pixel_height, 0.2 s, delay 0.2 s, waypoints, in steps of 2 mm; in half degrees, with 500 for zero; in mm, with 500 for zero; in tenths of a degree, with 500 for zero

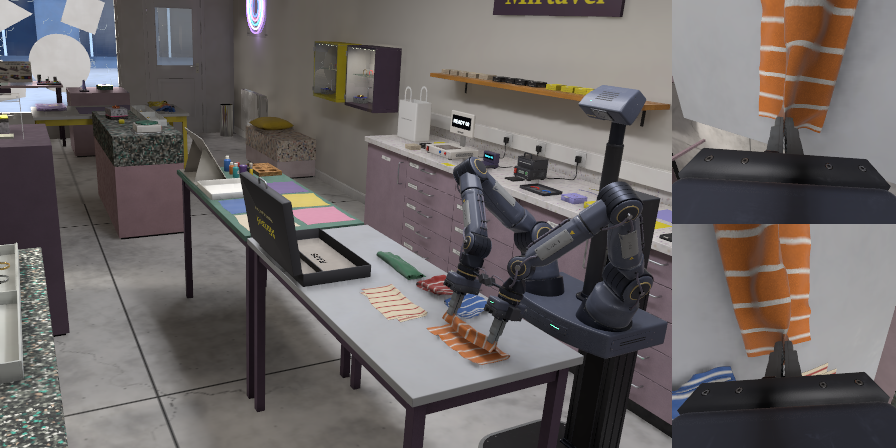R 399 862 1862, -29 95 -14, -85 -32 -41, 2. L 486 861 1680, -29 95 -14, 85 32 42, 2. Base. Camera 1774, 1 30 95, 100 -4 0

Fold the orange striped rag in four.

R443318446492500516501 L483346447492500516498 B499500500
